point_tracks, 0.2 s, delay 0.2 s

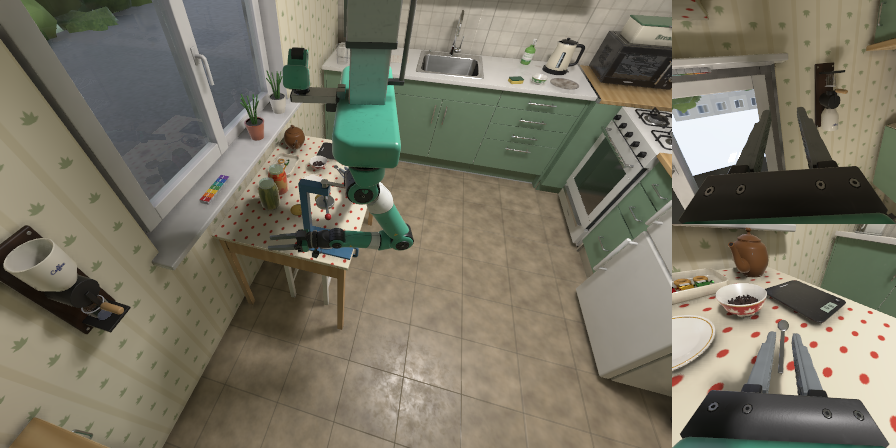R 43 -327 1788, -40 -39 83, 90 -32 28, 23. L -239 71 1128, -99 8 7, 1 75 -67, 38. Base. Camera 1174, 0 -67 -75
0: (351.1, 173.2, 1.688)
1: (339.0, 169.0, 1.782)
2: (345.5, 167.1, 1.794)
10: (302.9, 239.5, 1.119)
11: (270.4, 248.0, 1.109)
12: (272.4, 235.9, 1.147)
base: (0.000, 0.000, 0.000)

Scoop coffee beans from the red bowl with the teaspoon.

0: (349.8, 174.5, 1.711)
1: (337.9, 170.3, 1.804)
2: (344.3, 168.4, 1.816)
